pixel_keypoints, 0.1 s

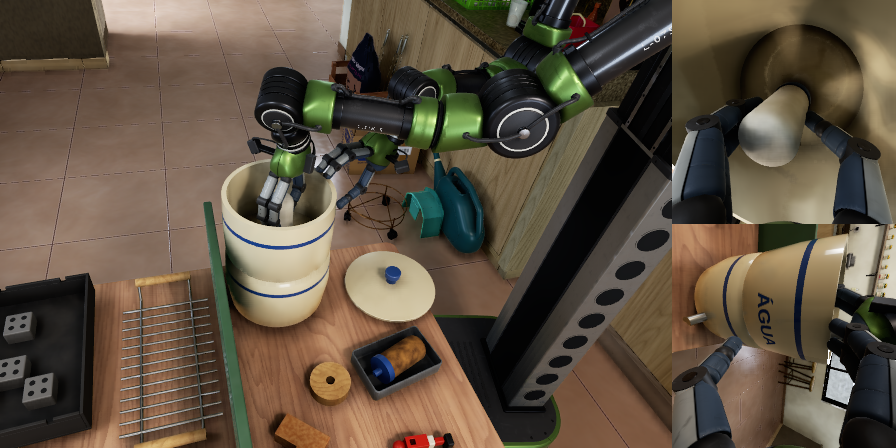R -1 -74 922, -75 65 -15, -27 -50 -83, 96, tips 0 -57 146, 12 56 146, -12 56 147. L -102 -16 867, -23 86 45, 41 -33 85, 42, tips 0 30 144, 12 -30 147, -12 -30 146. Base. Camera 806, 10 -74 -67

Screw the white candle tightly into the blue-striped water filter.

R542392508506470506491430521t500500500i500473500m500473501 L463405485455487483432486515t500468487i500527491m500526492 B500500500
